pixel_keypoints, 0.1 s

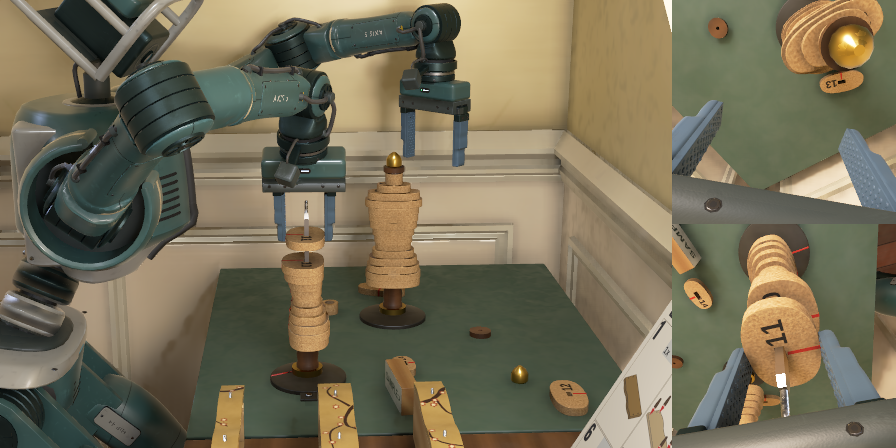R -43 9 1517, 0 86 51, -100 1 0, 53. L 157 -113 1774, 0 96 27, -72 -19 67, 92. Base. Camera 644, 0 -96 -27

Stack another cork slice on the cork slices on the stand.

R467416504493529504444530504 L597284500
